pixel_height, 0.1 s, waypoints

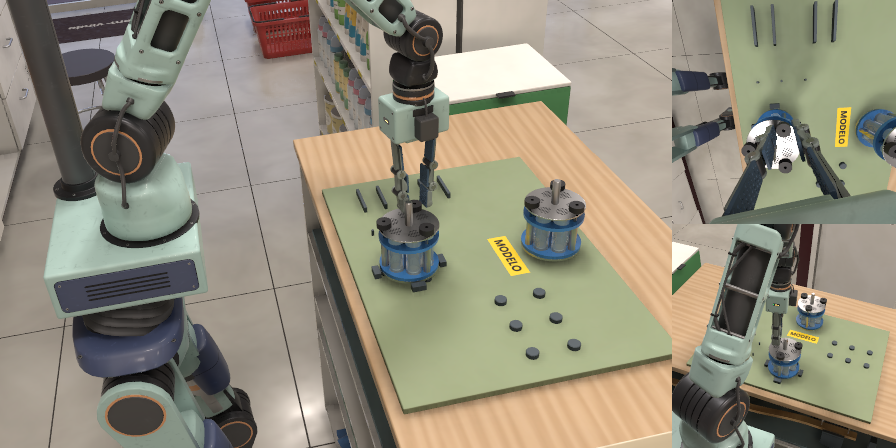R 84 700 1094, 0 100 0, 91 0 41, 29. Base. Camera 832, -4 56 83, 100 7 0

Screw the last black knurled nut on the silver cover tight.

R414195133500494500486 B500500500
